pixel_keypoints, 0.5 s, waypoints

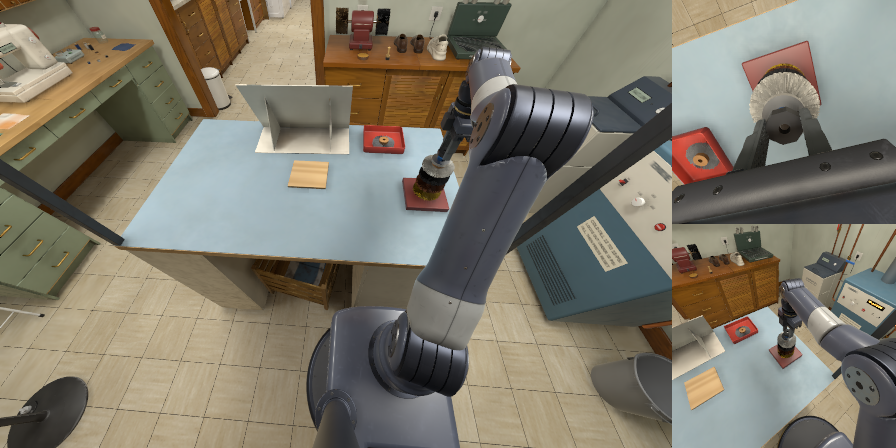R 335 -222 683, 0 56 83, -7 83 -56, 38. Base. Head 4 56. Camera 1492, 0 -56 -83

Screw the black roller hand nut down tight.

R627333500614387484601393516 B500500500 E500499
